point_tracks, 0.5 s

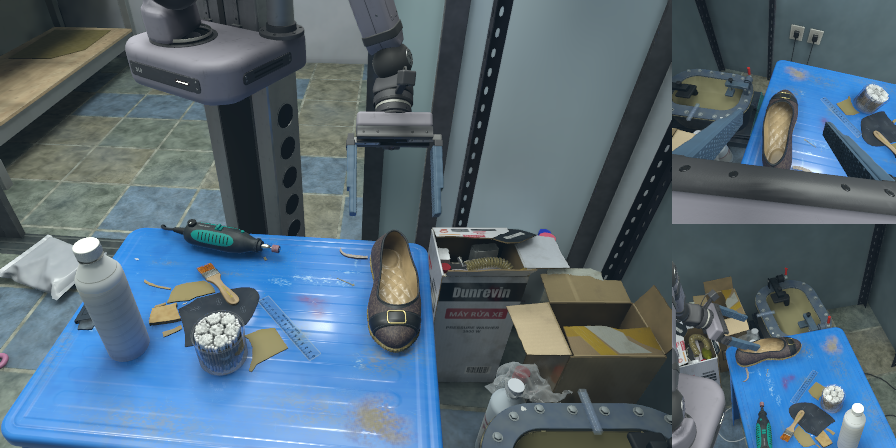R 98 -26 808, -1 97 -23, -100 -1 1, 128. Camera 620, -1 -78 -62
0: (392.8, 140.4, 0.836)
1: (438.1, 207.8, 0.807)
2: (349.5, 206.7, 0.809)

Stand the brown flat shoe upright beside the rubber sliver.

done
